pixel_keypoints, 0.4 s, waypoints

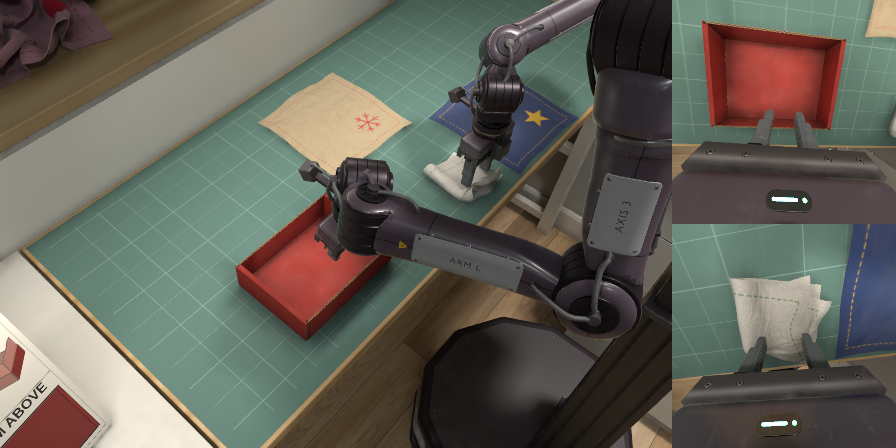R 280 -103 1285, -2 61 80, 70 -56 44, 50. L 11 35 1062, -13 43 89, 68 -62 40, 30. Base. Camera 979, 3 -61 -79

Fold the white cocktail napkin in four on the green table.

R658370501634448501655421501 L516482500 B500500500
